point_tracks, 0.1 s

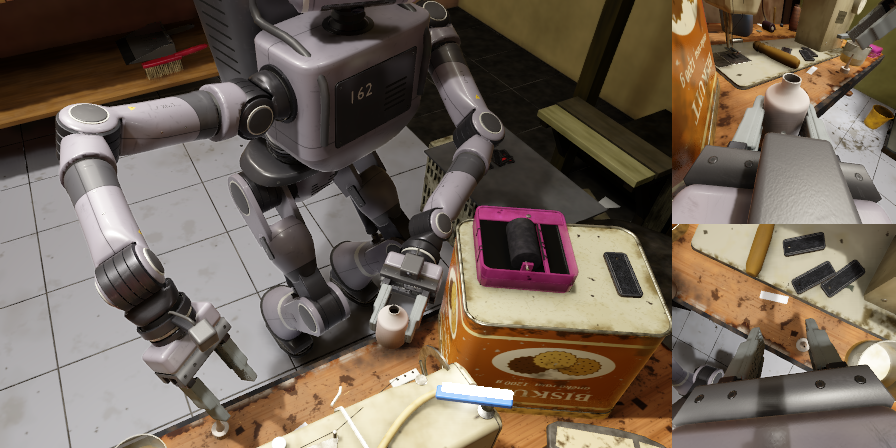R -138 222 724, 48 77 42, -46 63 -62, 52. L 89 163 869, -38 75 -54, -92 -27 28, 47. Camera 1530, -1 -71 -71
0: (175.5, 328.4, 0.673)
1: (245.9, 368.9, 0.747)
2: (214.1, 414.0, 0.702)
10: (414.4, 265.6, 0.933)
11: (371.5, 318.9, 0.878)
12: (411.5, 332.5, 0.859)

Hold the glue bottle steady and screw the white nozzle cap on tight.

0: (159.9, 340.7, 0.672)
1: (230.1, 383.5, 0.742)
2: (200.5, 424.0, 0.701)
10: (414.6, 265.8, 0.934)
11: (373.8, 319.9, 0.878)
12: (409.1, 332.0, 0.861)
